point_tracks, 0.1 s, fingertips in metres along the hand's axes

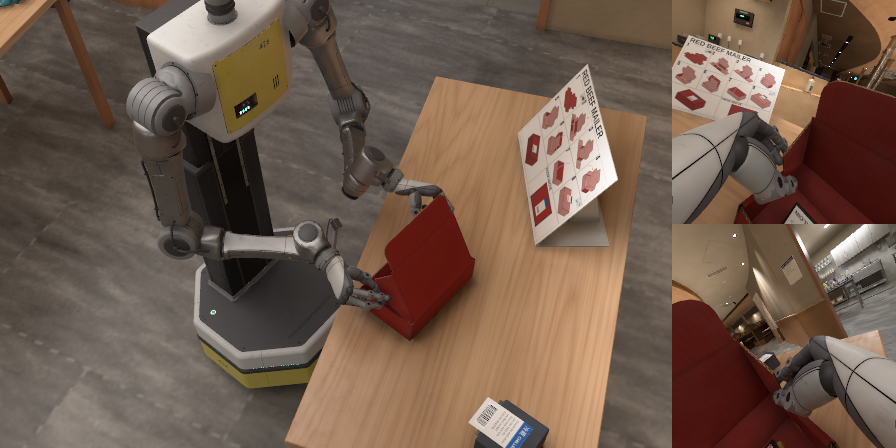R 111 170 1749, 93 34 11, -17 68 -72, 2, tips 17 44 134, 29 64 138, 7 59 135, -11 47 60. L 253 8 1840, 32 95 -4, -95 32 -7, 27, tips 15 -30 134, 25 -75 135, 6 -71 136, -11 -44 71. Base. Camera 1592, -5 -62 -78
0: (334.8, 277.6, 1.736)
1: (382.4, 291.2, 1.757)
2: (381.4, 298.0, 1.741)
3 thumb: (0.017, 0.044, 0.134)
4 index: (0.029, 0.064, 0.138)
5 middle: (0.007, 0.059, 0.135)
6 ring: (-0.011, 0.047, 0.060)
10: (420.6, 180.7, 1.845)
11: (427.5, 229.0, 1.838)
12: (445.1, 223.0, 1.841)
13 thumb: (0.015, -0.030, 0.134)
14 index: (0.025, -0.075, 0.135)
15 middle: (0.006, -0.071, 0.136)
16 ring: (-0.011, -0.044, 0.071)
base: (0.000, 0.000, 0.000)

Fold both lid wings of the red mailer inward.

0: (334.9, 279.1, 1.740)
1: (382.3, 292.7, 1.762)
2: (381.4, 299.0, 1.748)
3 thumb: (0.019, 0.060, 0.128)
4 index: (0.023, 0.046, 0.132)
5 middle: (0.006, 0.052, 0.131)
6 ring: (-0.011, 0.046, 0.061)
10: (424.2, 178.1, 1.830)
11: (430.2, 227.0, 1.827)
12: (448.3, 221.0, 1.831)
14 index: (0.025, -0.076, 0.135)
